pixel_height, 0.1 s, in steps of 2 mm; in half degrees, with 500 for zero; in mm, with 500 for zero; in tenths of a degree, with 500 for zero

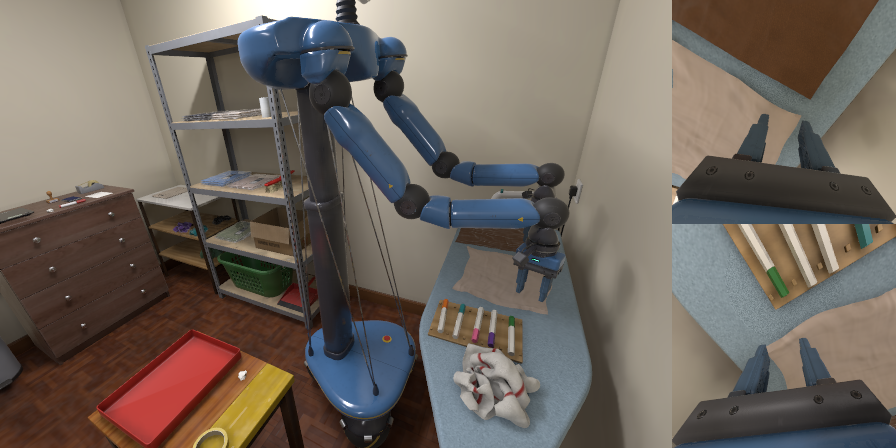R 476 528 652, 0 100 0, -65 0 76, 43. L 633 516 903, 0 100 0, 98 0 -18, 43. Base. Camera 1476, -3 41 91, 100 8 0

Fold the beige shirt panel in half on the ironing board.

R534289472500483500495 L535243475500517500496 B500500500
